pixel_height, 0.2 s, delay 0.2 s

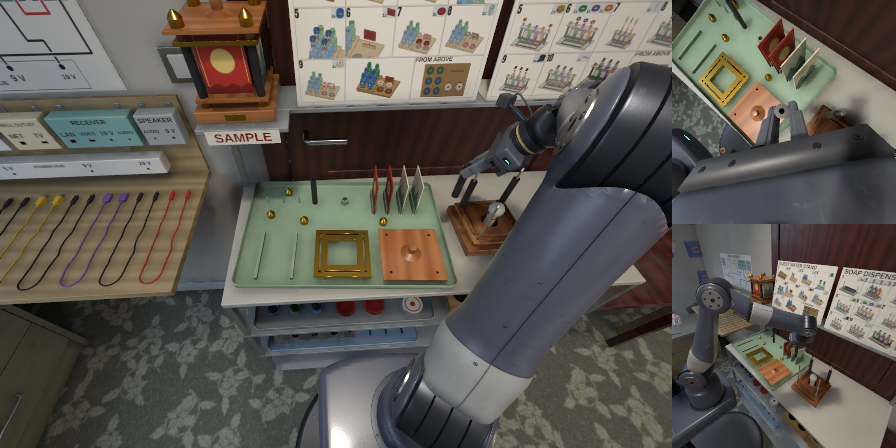R 304 443 511, -46 84 30, 55 0 84, 16. Base. Camera 691, 0 78 62, 100 0 0

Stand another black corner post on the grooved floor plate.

R517167270500502500484 B500500500
